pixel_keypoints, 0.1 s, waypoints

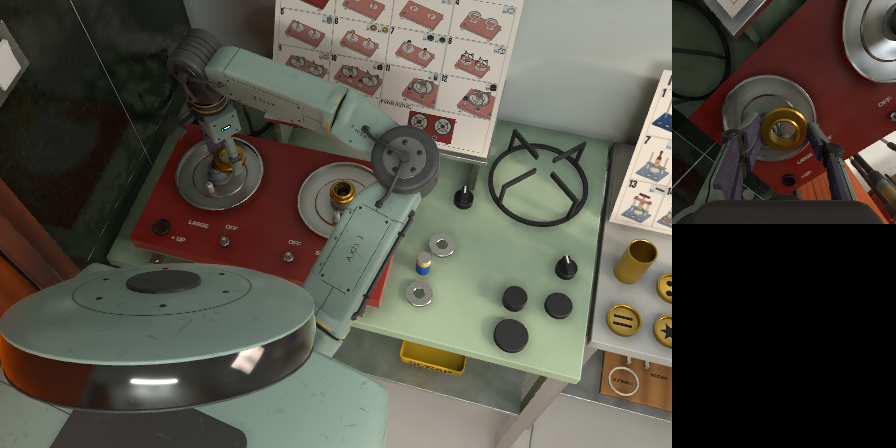R -199 -128 1250, 5 50 86, 56 70 -44, 58. Base. Camera 1918, -5 -49 -87

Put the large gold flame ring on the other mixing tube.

R362331510367375507385412511 B500499500
